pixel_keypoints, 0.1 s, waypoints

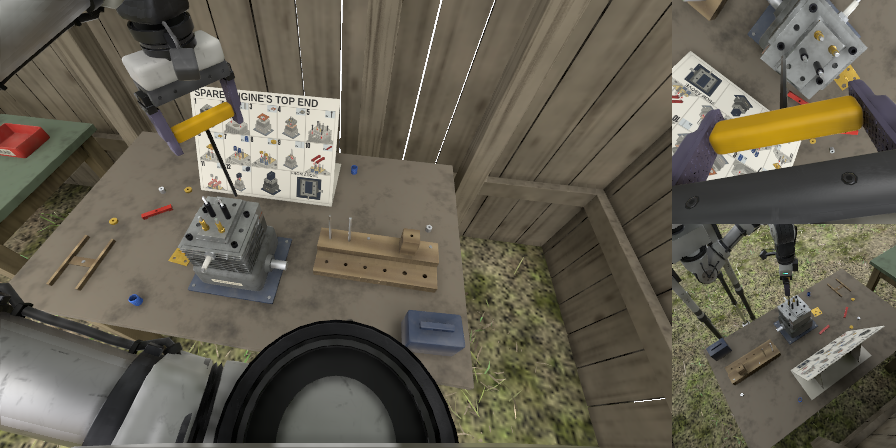R -203 -149 462, 2 59 81, -70 58 -41, 99. Base. Head 0 54. Camera 694, 0 -59 -81

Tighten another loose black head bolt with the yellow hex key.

R358287587399361580373425560 B500500500 E499500
